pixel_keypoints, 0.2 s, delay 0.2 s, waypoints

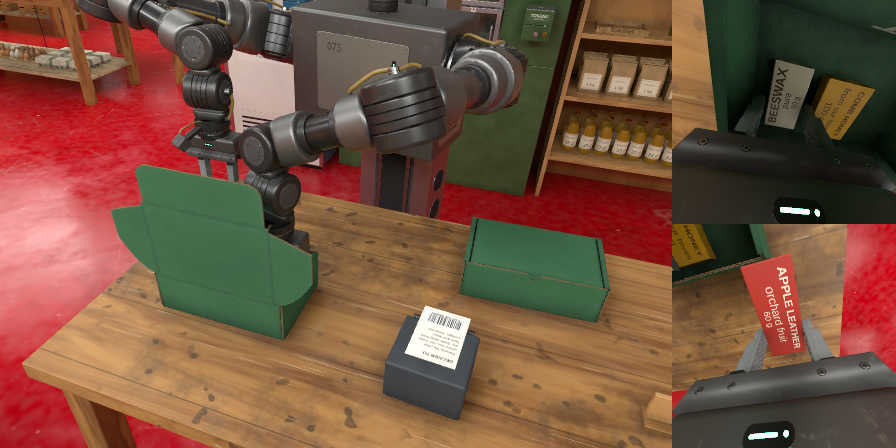R -242 -80 1081, 0 83 56, -94 -19 28, 49. L -106 115 968, 0 83 56, -94 -19 28, 52. Base. Camera 665, 1 -83 -56

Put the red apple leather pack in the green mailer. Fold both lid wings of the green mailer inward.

R366383403389472409360463409 L442437436433514449459536432 B500500500
